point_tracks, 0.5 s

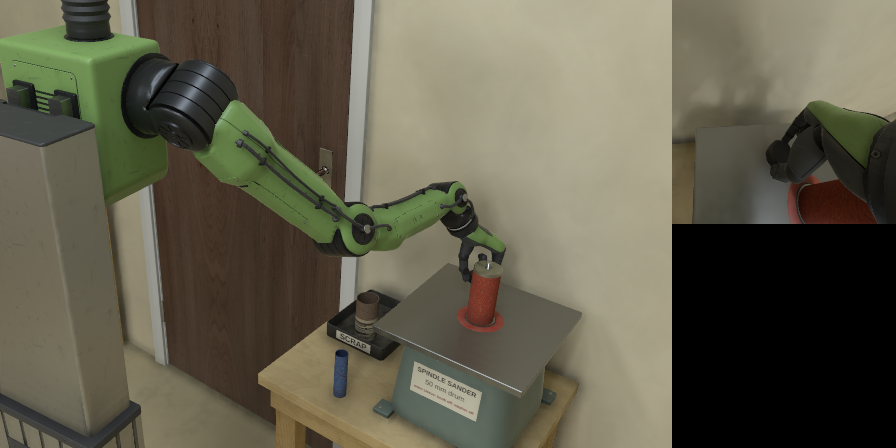R 307 109 1509, -4 89 46, 97 -7 21, 22, tips 15 20 124, 15 71 125, 7 44 69, -10 40 61. Base. Camera 1057, 4 -89 -46
0: (485.5, 224.3, 1.453)
1: (468.5, 274.4, 1.504)
2: (486.9, 272.8, 1.513)
3: (0.015, 0.020, 0.124)
4: (0.015, 0.071, 0.125)
5: (0.007, 0.044, 0.069)
6: (-0.010, 0.040, 0.061)
base: (0.000, 0.000, 0.000)

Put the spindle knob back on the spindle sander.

0: (492.0, 182.0, 1.405)
1: (477.3, 234.6, 1.459)
2: (490.3, 234.4, 1.462)
3: (0.016, 0.034, 0.121)
4: (0.017, 0.056, 0.122)
5: (0.007, 0.044, 0.064)
6: (-0.010, 0.041, 0.058)
